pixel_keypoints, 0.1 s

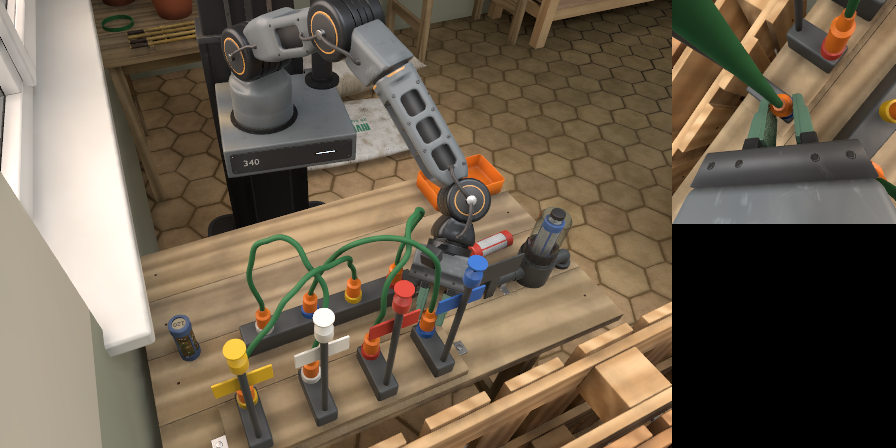R 151 143 782, -27 96 4, -93 -27 25, 23. Base. Camera 752, 1 -68 -73

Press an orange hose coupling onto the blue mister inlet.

R610542521596649529584643522
